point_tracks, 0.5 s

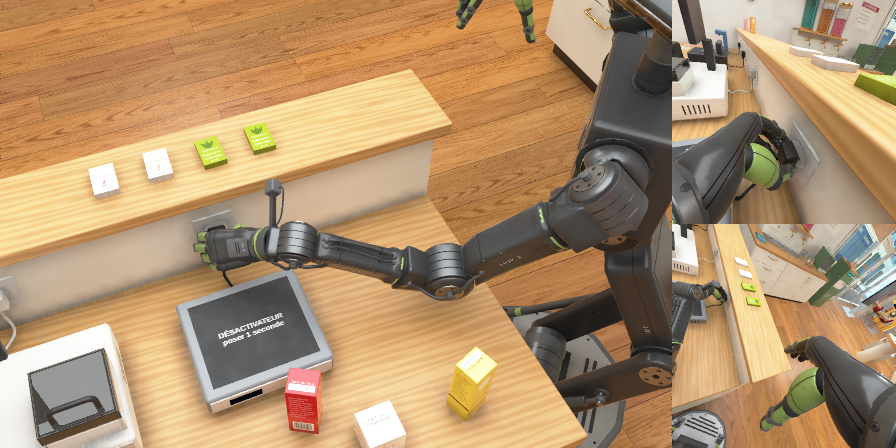R 269 -329 1186, 1 64 77, -92 -29 25, 96, tips 15 -12 123, 21 106 124, 4 106 125, -13 107 122, -28 104 102. L -229 22 1379, -31 -9 95, 94 -20 29, 29, tips 14 -27 124, 21 -71 126, 4 -71 126, -13 -62 122, -28 -64 109. Camera 2080, -1 -64 -77
0: (508.0, -38.5, 1.094)
1: (529.3, 35.3, 1.172)
2: (461.7, 19.9, 1.201)
3: (0.015, -0.012, 0.123)
4: (0.021, 0.106, 0.124)
5: (0.004, 0.106, 0.125)
6: (-0.013, 0.107, 0.122)
7: (-0.028, 0.104, 0.102)
10: (228.3, 241.1, 1.266)
11: (230.4, 231.8, 1.386)
12: (205.7, 236.8, 1.372)
13: (0.014, -0.027, 0.124)
14: (0.021, -0.071, 0.126)
15: (0.004, -0.071, 0.126)
16: (-0.013, -0.062, 0.122)
17: (-0.028, -0.064, 0.109)

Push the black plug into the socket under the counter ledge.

0: (508.5, -38.9, 1.095)
1: (529.7, 34.9, 1.172)
2: (462.1, 19.6, 1.201)
10: (227.6, 236.5, 1.273)
11: (226.0, 227.9, 1.392)
12: (209.0, 231.3, 1.382)
13: (0.023, -0.078, 0.093)
14: (0.020, -0.038, 0.112)
15: (0.005, -0.049, 0.118)
